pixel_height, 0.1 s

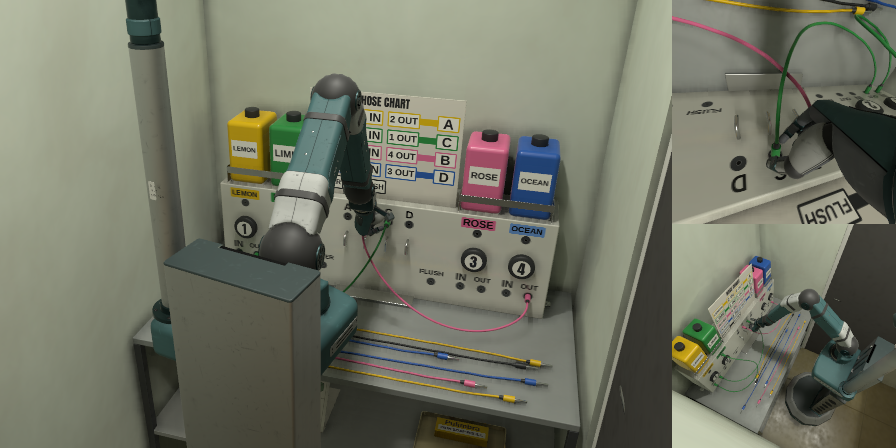R 145 815 1623, 66 33 67, -57 81 16, 15, tips 15 25 124, 15 68 125, 6 43 72. Base. Camera 1072, 0 45 89, 100 -1 0

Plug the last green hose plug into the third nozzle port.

R383221265500500500499t500500500i500501500m500500503 B500500500
